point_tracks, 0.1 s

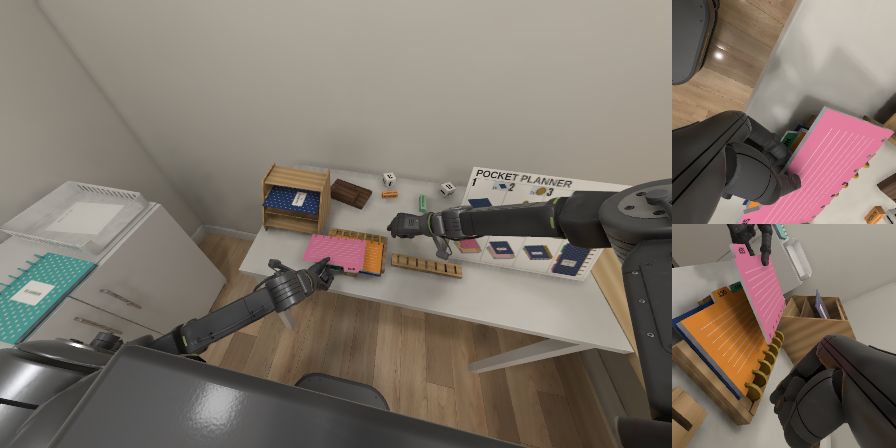R 184 36 699, -7 31 95, -97 -26 1, 0, tips 18 37 68, 14 40 104, 5 36 63, -8 34 55, -19 32 50. L -26 111 656, 53 -57 63, 0 -74 -67, 0, tips 13 -33 104, 19 -45 105, 6 -44 105, -8 -35 48, -18 -35 44. Base. Camera 1466, 0 -63 -78
0: (408.8, 222.5, 0.585)
1: (397.1, 235.4, 0.698)
2: (390.9, 233.7, 0.699)
3: (0.018, 0.037, 0.068)
4: (0.014, 0.040, 0.104)
5: (0.005, 0.036, 0.063)
6: (-0.008, 0.034, 0.055)
7: (-0.019, 0.032, 0.050)
10: (300.8, 292.0, 0.580)
11: (326.2, 258.6, 0.650)
12: (326.4, 262.9, 0.663)
13: (0.013, -0.033, 0.104)
14: (0.019, -0.045, 0.105)
15: (0.006, -0.044, 0.105)
16: (-0.008, -0.035, 0.048)
17: (-0.018, -0.035, 0.044)
base: (0.000, 0.000, 0.000)

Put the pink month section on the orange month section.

0: (408.9, 222.5, 0.585)
1: (397.2, 235.4, 0.699)
2: (390.9, 233.8, 0.699)
3: (0.019, 0.037, 0.067)
4: (0.014, 0.040, 0.105)
5: (0.005, 0.037, 0.063)
7: (-0.019, 0.033, 0.051)
10: (320.7, 293.0, 0.583)
11: (343.8, 259.9, 0.654)
12: (343.7, 264.2, 0.667)
13: (0.015, -0.051, 0.096)
14: (0.018, -0.036, 0.101)
15: (0.005, -0.037, 0.101)
16: (-0.008, -0.035, 0.047)
